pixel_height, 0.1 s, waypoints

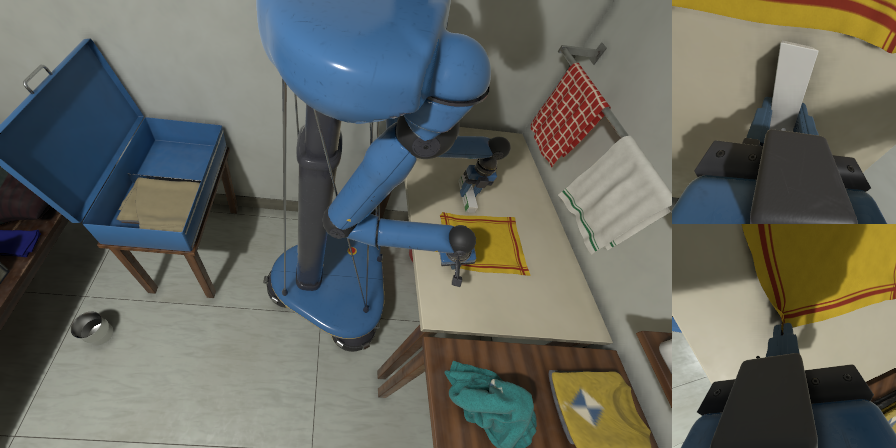R 475 904 513, 34 92 20, 94 -34 -4, 2. L 600 912 832, 0 100 0, -100 0 4, 34. Base. Camera 1215, 8 81 58, 99 -10 0

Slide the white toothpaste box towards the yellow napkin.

R454263311500500500498 L470196314500500500494 B500500500
